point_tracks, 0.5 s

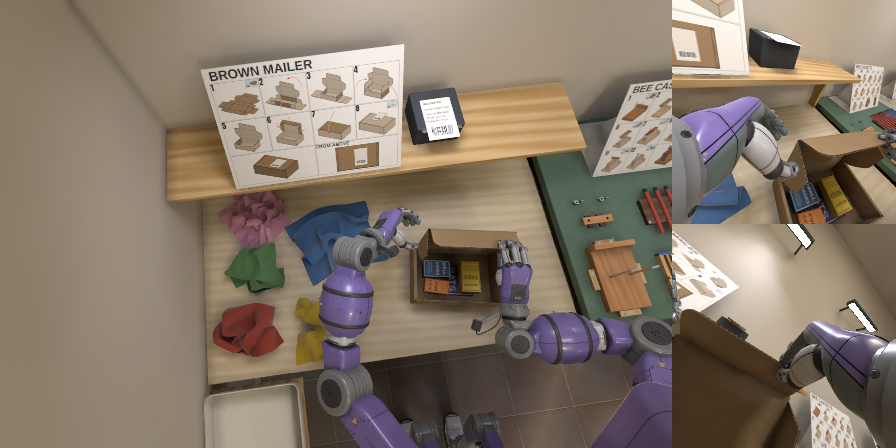R 406 58 988, 3 -74 67, 1 -67 -74, 0, tips 15 43 123, 21 55 126, 4 56 126, -13 56 122. L 197 23 1014, 72 31 62, -9 93 -35, 47, tips 15 -16 124, 21 -78 125, 4 -78 125, -13 -79 122. Base. Camera 1216, -1 -32 -95
0: (513.4, 288.3, 0.908)
1: (499.3, 249.1, 0.995)
2: (501.9, 244.0, 0.980)
3: (0.015, 0.043, 0.123)
4: (0.021, 0.055, 0.126)
5: (0.004, 0.056, 0.126)
6: (-0.013, 0.056, 0.122)
10: (382.3, 217.3, 0.940)
11: (413.1, 245.0, 1.002)
12: (413.6, 219.9, 1.026)
13: (0.015, -0.016, 0.124)
14: (0.021, -0.078, 0.125)
15: (0.004, -0.078, 0.125)
16: (-0.013, -0.079, 0.122)
base: (0.000, 0.000, 0.000)

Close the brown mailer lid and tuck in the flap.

0: (502.9, 297.2, 0.966)
1: (494.9, 251.9, 1.026)
2: (497.7, 249.0, 1.008)
3: (0.018, 0.061, 0.116)
4: (0.020, 0.041, 0.120)
5: (0.004, 0.047, 0.123)
6: (-0.013, 0.052, 0.120)
10: (409.3, 202.1, 0.891)
11: (423.4, 238.0, 0.971)
12: (423.0, 213.3, 1.001)
14: (0.021, -0.079, 0.125)
15: (0.004, -0.079, 0.125)
